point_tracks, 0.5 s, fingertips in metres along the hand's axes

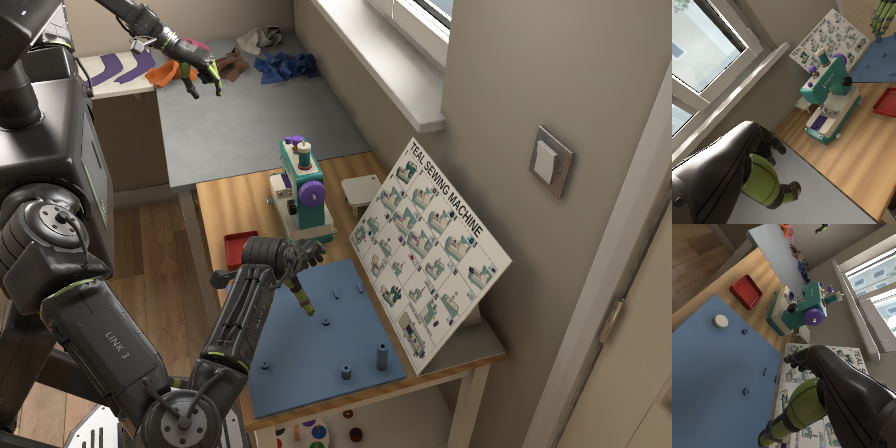R -53 117 1083, 39 66 64, -8 -67 74, 96, tips 15 -12 123, 21 106 124, 4 106 125, -13 107 122, -28 104 102. L -331 -337 1455, 18 77 62, -97 6 22, 29, tips 15 -16 124, 15 -77 125, 6 -43 74, -10 -40 66, -21 -39 60. Base. Camera 930, -1 -77 -64
0: (278.8, 244.0, 1.006)
1: (308.3, 308.0, 1.040)
2: (305.9, 262.4, 1.126)
3 thumb: (0.015, -0.012, 0.123)
4 index: (0.021, 0.106, 0.124)
5 middle: (0.004, 0.106, 0.125)
6 ring: (-0.013, 0.107, 0.122)
7 little: (-0.028, 0.104, 0.102)
10: (189.8, 46.9, 1.381)
11: (197.0, 92.7, 1.460)
12: (214.6, 90.6, 1.450)
13 thumb: (0.015, -0.016, 0.124)
14 index: (0.015, -0.077, 0.125)
15 middle: (0.006, -0.043, 0.074)
16 ring: (-0.010, -0.040, 0.066)
17 little: (-0.021, -0.039, 0.060)
base: (0.000, 0.000, 0.000)

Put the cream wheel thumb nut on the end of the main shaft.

0: (277.2, 244.1, 1.006)
1: (304.1, 309.1, 1.040)
2: (302.1, 263.7, 1.127)
10: (189.8, 46.8, 1.381)
11: (197.0, 92.7, 1.460)
12: (214.6, 90.6, 1.449)
13 thumb: (0.016, -0.016, 0.124)
